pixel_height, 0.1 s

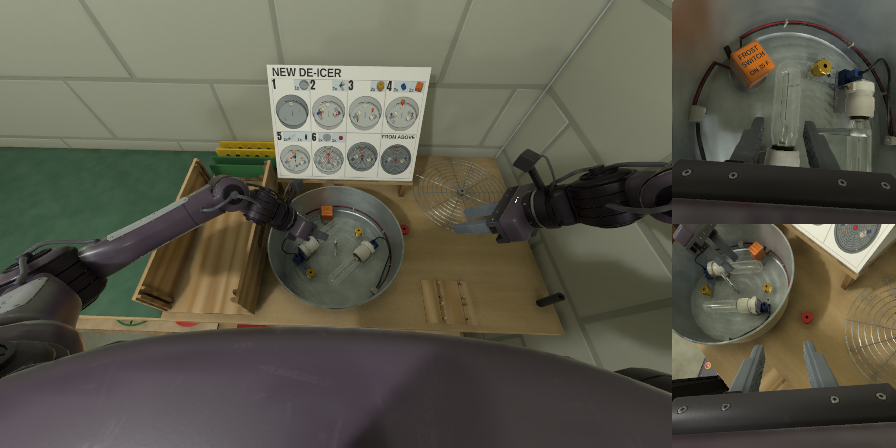R 270 445 273, -47 82 33, 65 7 76, 43. L -51 630 346, 57 81 13, 65 -34 -68, 43. Base. Camera 686, 0 86 51, 100 0 0

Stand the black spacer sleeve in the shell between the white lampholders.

R481231226479536493500 L313226094500500500500 B500500500
